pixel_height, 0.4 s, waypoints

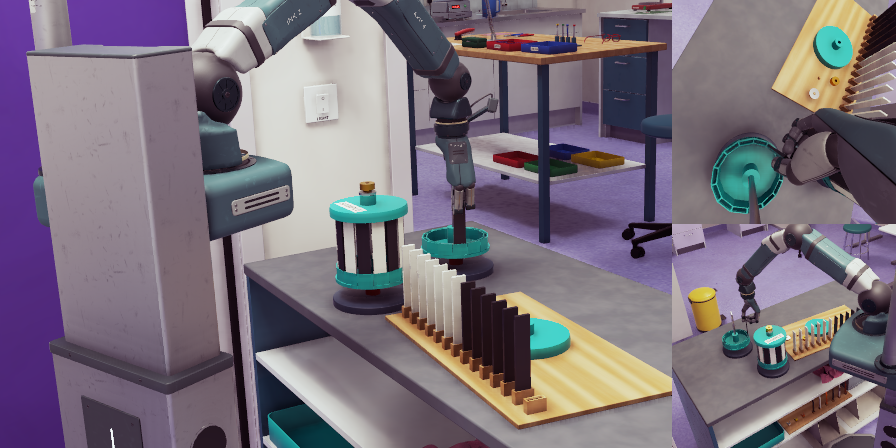R 208 468 1914, -3 80 60, 5 60 -80, 0, tips 17 46 121, 22 55 98, 4 58 103. Base. Camera 628, -2 25 97, 100 6 0

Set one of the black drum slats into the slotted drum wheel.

R449199160499538500500t499505499i500499500m500499501 B500500500
